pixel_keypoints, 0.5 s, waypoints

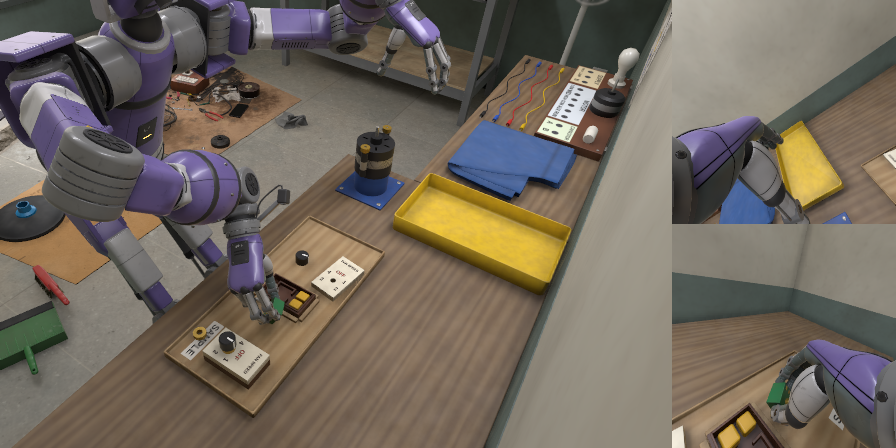R -114 149 875, 31 79 53, -10 58 -81, 27, tips 15 24 124, 24 65 126, 7 66 125, -10 42 56. L 140 -281 941, -5 74 67, -86 -38 35, 96, tips 15 12 123, 21 -106 124, 4 -106 125, -13 -107 122. Base. Camera 761, 5 -74 -67

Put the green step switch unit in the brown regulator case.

R438543504433617494436634508t502521494i498488497m499491497r500500500 L581187500 B500500500
